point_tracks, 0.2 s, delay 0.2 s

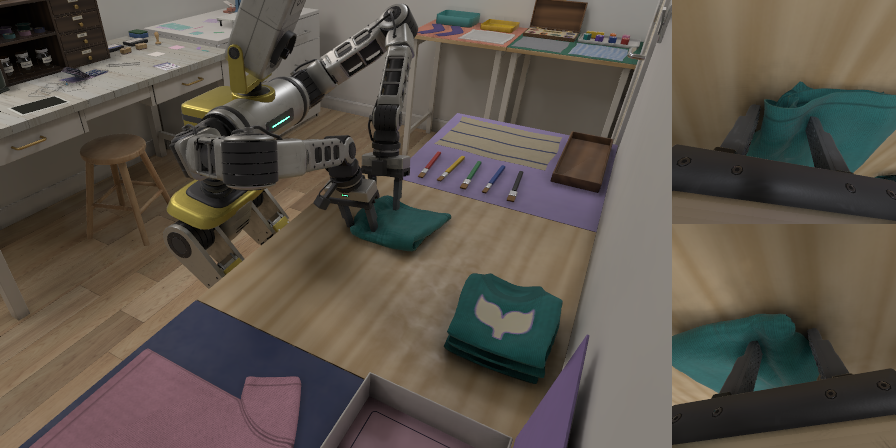R 60 -1 1146, 27 73 63, -84 -15 53, 55. L 121 -52 1222, -1 96 29, 85 16 -51, 55. Base. Camera 660, 1 -83 -56
0: (347.7, 182.7, 1.070)
1: (374.5, 224.9, 1.126)
2: (347.0, 220.1, 1.166)
10: (384.9, 154.4, 1.188)
11: (396.9, 204.3, 1.203)
12: (370.1, 200.3, 1.241)
base: (0.000, 0.000, 0.000)

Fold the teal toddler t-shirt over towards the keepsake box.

0: (346.4, 180.4, 1.069)
1: (373.3, 222.8, 1.125)
2: (345.8, 218.0, 1.164)
10: (383.8, 152.1, 1.187)
11: (395.9, 202.1, 1.202)
12: (369.1, 198.1, 1.240)
